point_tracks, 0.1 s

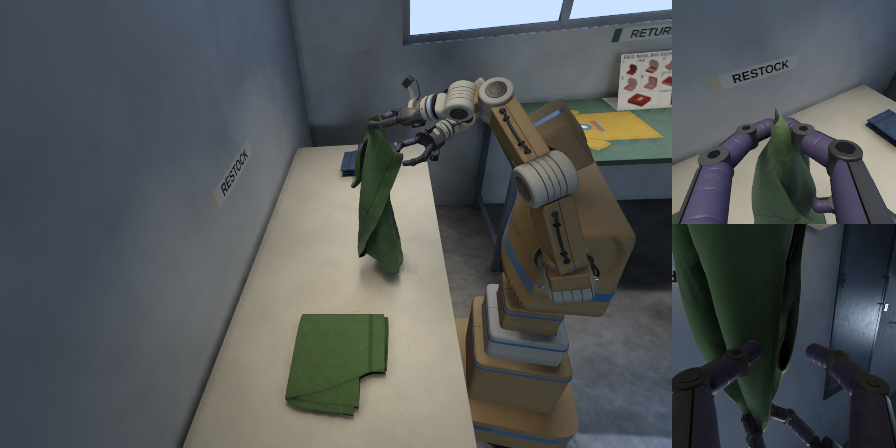R 185 -188 1038, -81 54 -23, 52 49 -69, 39, tips 0 -28 146, 0 28 146. L 108 -275 970, -73 0 68, 56 -58 60, 0, tips 0 4 146, 0 -13 147. Base. Camera 1790, -11 -77 -63
0: (431.0, 137.3, 1.065)
1: (393.0, 153.8, 1.058)
2: (406.4, 161.3, 1.017)
3: (0.000, -0.028, 0.146)
4: (0.000, 0.028, 0.146)
10: (414.7, 111.0, 0.888)
11: (377.2, 118.7, 0.976)
12: (373.4, 121.8, 0.964)
13: (0.000, 0.004, 0.146)
14: (0.000, -0.013, 0.147)
base: (0.000, 0.000, 0.000)

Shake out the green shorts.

0: (428.4, 139.3, 1.063)
1: (390.3, 155.7, 1.055)
2: (403.7, 163.4, 1.014)
4: (0.000, 0.028, 0.147)
10: (414.9, 110.8, 0.888)
11: (377.2, 118.5, 0.976)
12: (373.5, 121.6, 0.964)
13: (0.000, -0.027, 0.125)
14: (0.000, 0.032, 0.115)
